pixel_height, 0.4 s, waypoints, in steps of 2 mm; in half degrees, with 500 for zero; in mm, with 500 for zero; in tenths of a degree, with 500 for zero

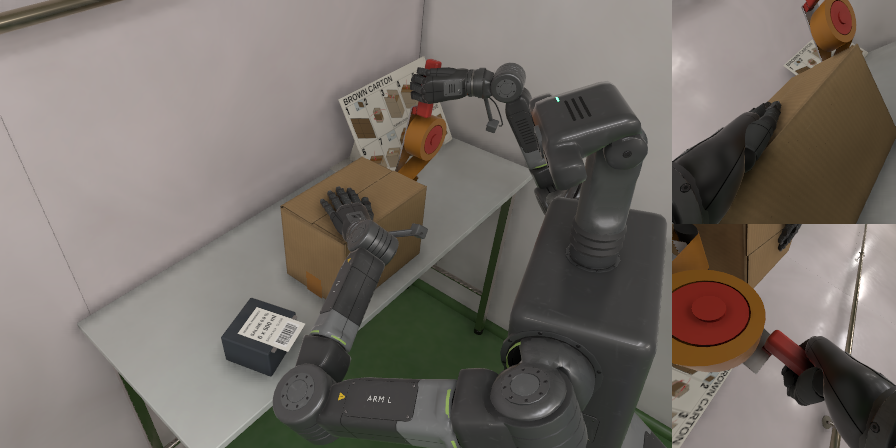R 178 586 1220, -51 20 84, -85 1 -53, 0, tips 0 49 117, 20 36 89, 7 37 73, -9 31 69, -19 31 77. L 26 794 918, -10 90 42, 23 43 -87, 29, tips 49 -105 74, 27 -145 95, 5 -155 100, -18 -146 96, -40 -124 84. Base. Camera 1705, -1 64 77, 100 2 0

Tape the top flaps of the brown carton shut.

R414085560499500500500t509524490i499496495m499498496r500500495l504498491 L354242447494500499484t500500501i500507508m501517516r500508507l501501502 B500500500
